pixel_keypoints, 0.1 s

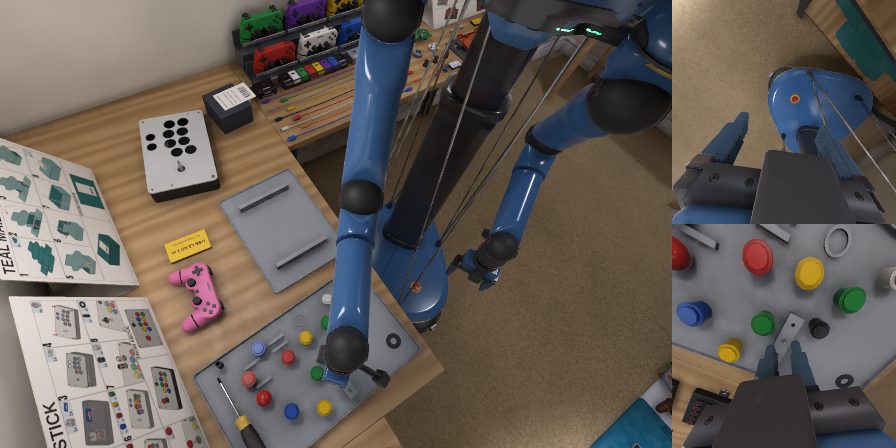R 0 324 844, -8 47 88, 27 -84 47, 21. L 391 162 1115, -8 47 88, -89 -43 15, 94. Base. Camera 1734, 8 -47 -88

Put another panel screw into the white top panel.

R504700509497725509501698508 L645556500 B500500500
